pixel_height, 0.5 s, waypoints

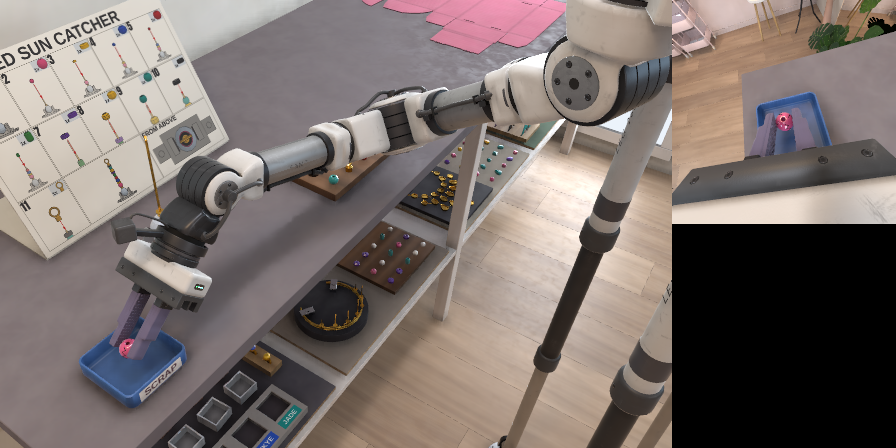R -245 643 511, -43 67 -60, -81 1 59, 23. Camera 696, 2 65 76, 100 -3 0

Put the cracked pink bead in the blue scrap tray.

R133358023500500500477
